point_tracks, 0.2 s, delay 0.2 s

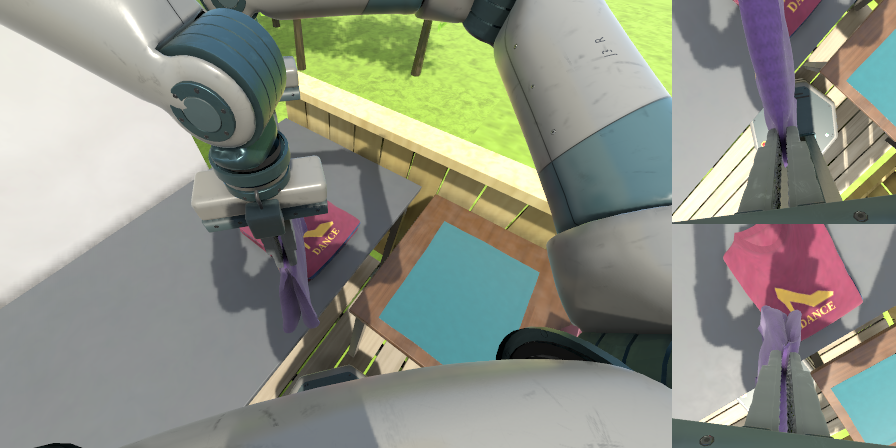R -124 -140 532, 0 57 82, 98 -16 11, 7. L -75 48 401, 1 57 82, 98 -16 11, 7. Base. Head -12 55. Camera 1599, 0 -57 -82
0: (258.4, 94.4, 0.433)
1: (265.8, 153.4, 0.531)
2: (279.5, 151.6, 0.534)
10: (267.6, 205.0, 0.303)
11: (293.7, 253.6, 0.403)
12: (275.6, 256.8, 0.400)
base: (0.000, 0.000, 0.000)
head: (-0.211, 0.962)

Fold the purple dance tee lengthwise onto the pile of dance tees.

0: (258.5, 94.2, 0.433)
1: (266.3, 153.2, 0.531)
2: (279.3, 151.5, 0.534)
10: (267.8, 204.9, 0.303)
11: (293.0, 253.7, 0.402)
12: (276.6, 256.5, 0.400)
head: (-0.213, 0.960)
